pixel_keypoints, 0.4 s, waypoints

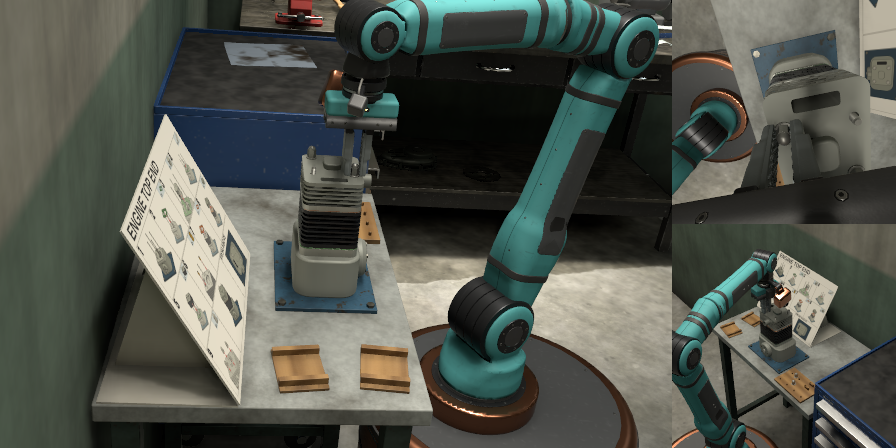R 30 -92 1294, -9 89 45, -99 -3 -13, 14. Camera 728, 9 -89 -45

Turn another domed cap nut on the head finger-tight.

R525308500532415500502413499
